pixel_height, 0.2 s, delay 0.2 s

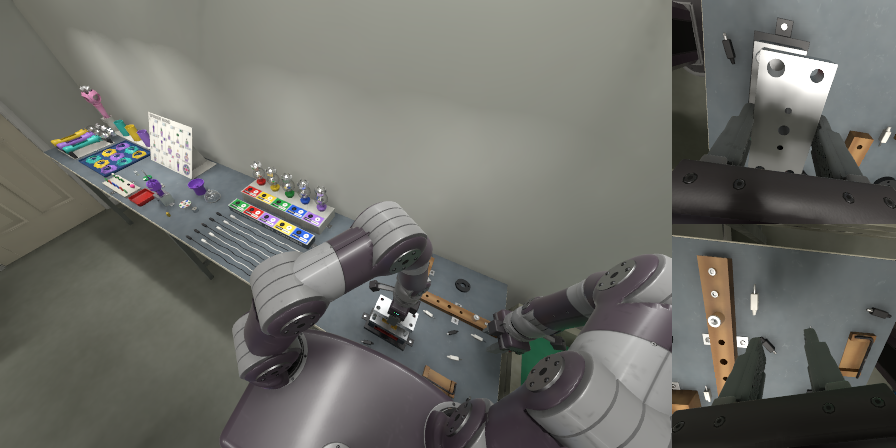R 464 738 174, -1 100 0, -25 0 -97, 42. L 191 732 256, 0 100 0, 50 0 86, 58. Base. Camera 867, 0 76 65, 100 0 0

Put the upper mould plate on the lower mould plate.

R490340129500500500500 L393314135500500500490 B500500500
